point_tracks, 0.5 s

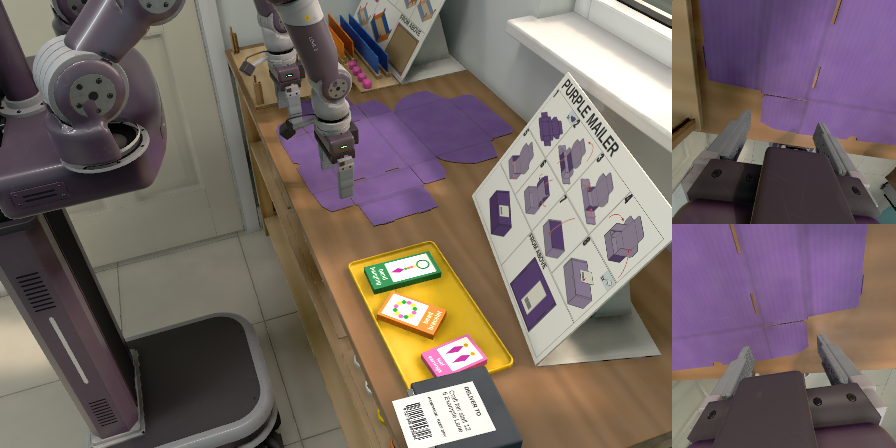R 1 -95 1247, 6 72 69, 37 63 -69, 90. L -111 -270 1467, 8 80 60, 35 54 -76, 90. Base. Camera 793, -7 -76 -65
0: (332.1, 126.8, 1.164)
1: (325.8, 160.8, 1.285)
2: (345.9, 192.0, 1.209)
10: (281.5, 61.7, 1.395)
11: (295.4, 119.1, 1.425)
12: (281.9, 100.7, 1.509)
base: (0.000, 0.000, 0.000)

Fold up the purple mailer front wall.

0: (331.3, 144.3, 1.186)
1: (325.1, 175.5, 1.307)
2: (344.9, 207.4, 1.232)
10: (283.6, 77.1, 1.417)
11: (297.1, 133.3, 1.447)
12: (283.7, 114.3, 1.531)
